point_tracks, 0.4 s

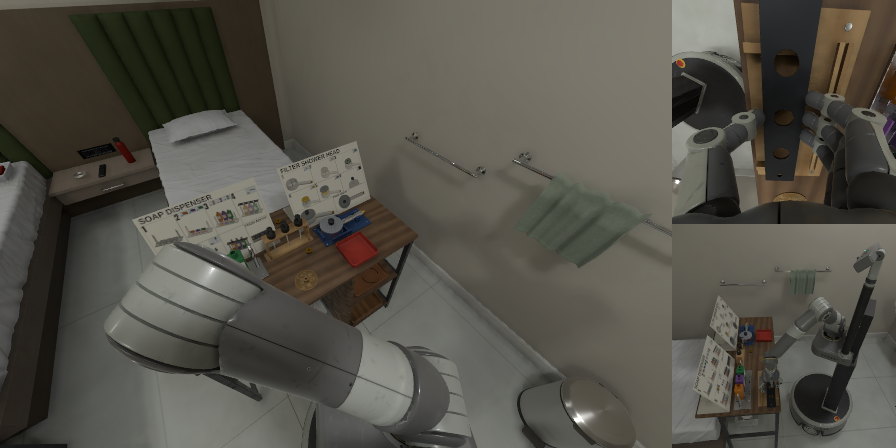R -331 332 775, 0 68 74, -56 -61 56, 50, tips 0 -38 176, 30 35 178, 0 35 178, -30 35 178. Base. Camera 823, 0 -68 -74
0: (222.3, 308.5, 0.686)
1: (238.5, 332.6, 0.755)
2: (231.8, 314.5, 0.794)
3: (0.000, -0.038, 0.176)
4: (0.030, 0.035, 0.178)
5: (0.000, 0.035, 0.178)
6: (-0.030, 0.035, 0.178)
base: (0.000, 0.000, 0.000)

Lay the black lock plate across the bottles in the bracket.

0: (216.4, 299.8, 0.662)
1: (233.0, 323.5, 0.734)
2: (227.7, 309.1, 0.766)
3: (0.000, -0.017, 0.170)
4: (0.030, 0.024, 0.175)
5: (0.000, 0.023, 0.175)
6: (-0.030, 0.025, 0.176)
